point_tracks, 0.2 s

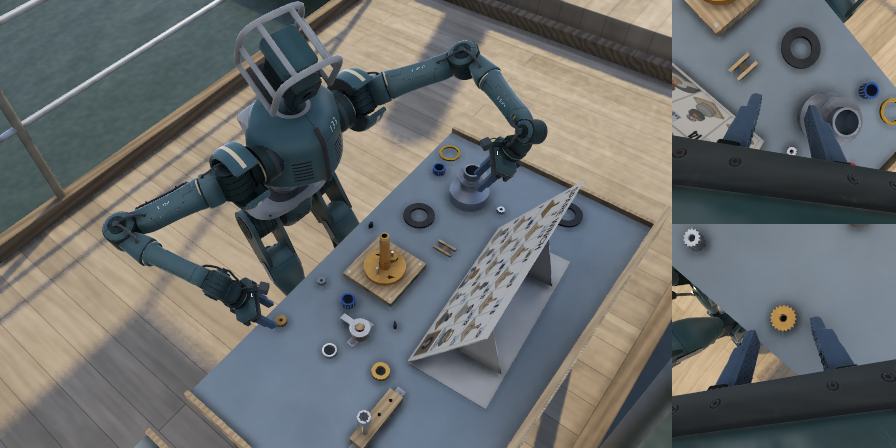R -176 240 1625, 54 45 72, 20 76 -62, 56. L 396 -121 1672, -44 52 73, 9 -78 61, 48. Base. Camera 1458, -7 -62 -78
0: (239.9, 296.9, 1.539)
1: (267.2, 301.2, 1.649)
2: (271.0, 325.4, 1.601)
10: (507.3, 152.2, 1.585)
11: (478.5, 169.8, 1.693)
12: (479.9, 188.0, 1.652)
base: (0.000, 0.000, 0.000)

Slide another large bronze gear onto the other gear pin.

0: (241.0, 297.3, 1.541)
1: (268.2, 301.6, 1.651)
2: (272.0, 325.8, 1.603)
10: (507.4, 152.3, 1.585)
11: (478.5, 169.9, 1.693)
12: (479.9, 188.1, 1.652)
